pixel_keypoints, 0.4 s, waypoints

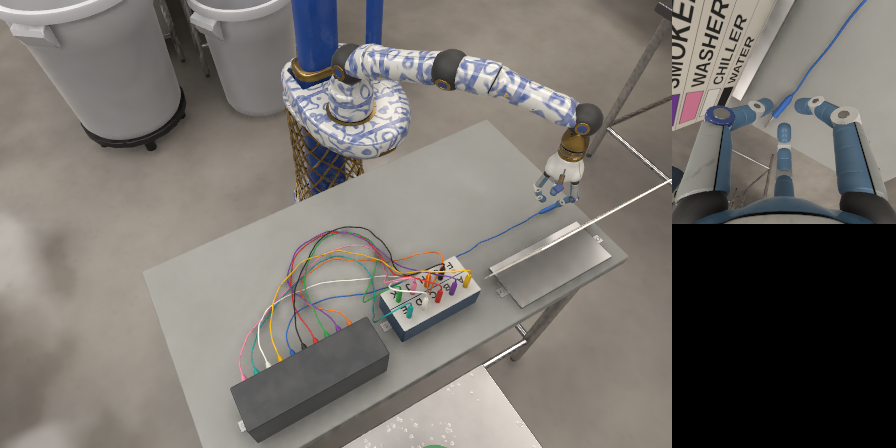R 574 -71 1275, 5 65 76, -53 -63 57, 29, tips 0 -23 146, 20 11 146, -19 12 147. Base. Camera 2007, -4 -56 -83

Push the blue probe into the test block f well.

R729412520724471518708451521t500500500i500500500m500500500 B500500500
